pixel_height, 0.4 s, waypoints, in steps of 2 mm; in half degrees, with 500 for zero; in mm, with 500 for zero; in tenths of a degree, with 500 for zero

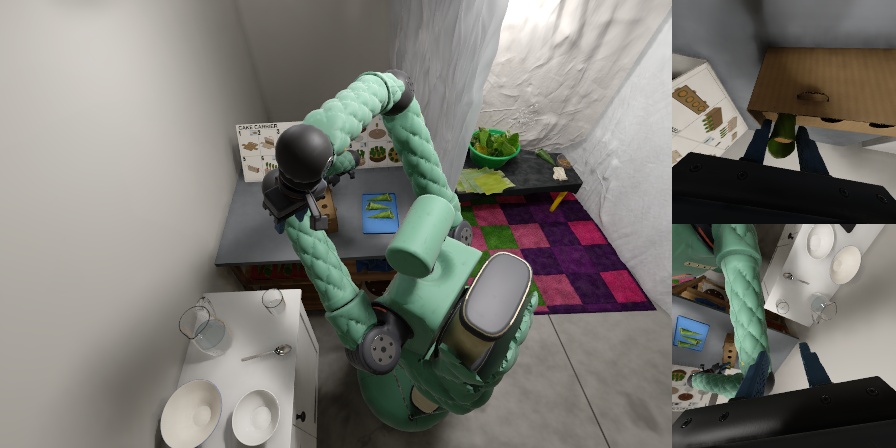R -135 490 405, -31 94 14, -72 -14 -68, 42. L -150 1020 1066, -70 71 5, -7 0 -100, 34. Base. Camera 1952, -6 78 62, 100 8 0

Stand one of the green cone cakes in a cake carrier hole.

R289221731500500500500 L320184464500500500498 B500500500
